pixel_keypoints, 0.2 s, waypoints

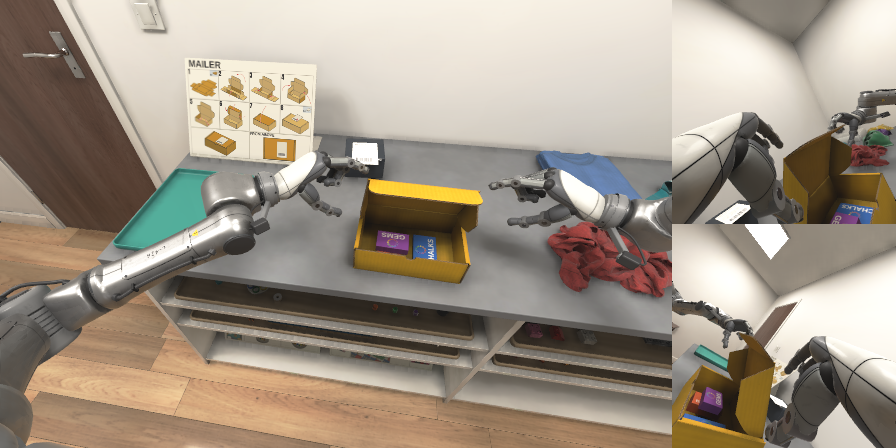R 340 -39 612, -65 15 74, -55 -77 -32, 52, tips 11 4 134, 16 97 135, 7 47 80, -11 44 71. L 27 -65 608, 78 30 55, -49 84 23, 57, tips 10 -1 133, 16 -101 135, 7 -47 80, -11 -44 71. Base. Head 9 46. Camera 589, 0 -69 -72

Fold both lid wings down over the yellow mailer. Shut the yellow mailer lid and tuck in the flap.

R734435513675485512659448531t500502500i500499500m500500501r500500500 L466400495503471491522421513t500500500i500500500m500500500r500500500 B500500500
